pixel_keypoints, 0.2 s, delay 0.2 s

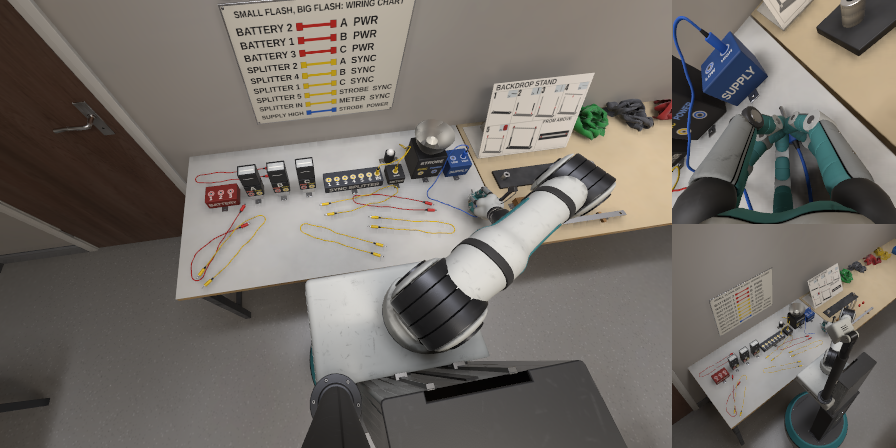R 569 -115 1122, -1 -51 86, 0 86 51, 6, tips 0 -7 142, 5 1 140, 9 10 142, -10 9 141, -6 0 140. Base. Camera 1741, 0 -45 -90

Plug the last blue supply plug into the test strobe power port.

R656471482641446485640460489t500494505i507495506m500503505r500504506l494496506 B500500500
